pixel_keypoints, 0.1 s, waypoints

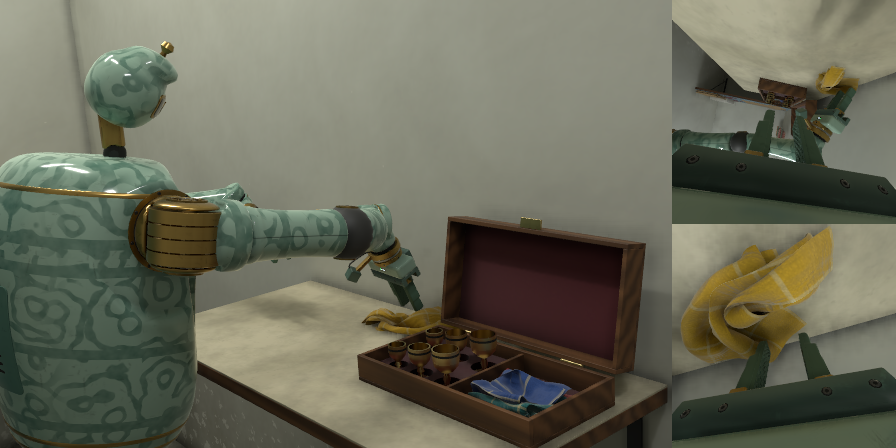R 159 167 1758, 41 81 42, -54 -16 83, 38. L -121 67 1783, 58 56 -59, 79 -20 58, 25. Base. Camera 586, -8 -97 -21

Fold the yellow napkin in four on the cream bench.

R553559503583629503565620503 L416497500453540501434548499 B500501500
